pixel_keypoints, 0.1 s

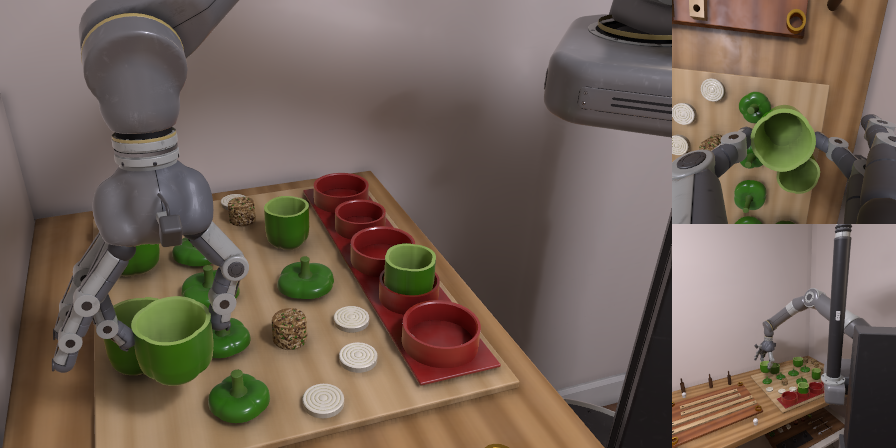R -174 103 707, 3 93 37, -94 16 -31, 74, tips 0 -51 175, 30 106 170, 0 46 176, -30 106 170. Base. Camera 569, -1 -87 -50

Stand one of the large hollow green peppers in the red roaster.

R359445498409595495334617502t500507499i500497502m500491499r500497502 B500500500
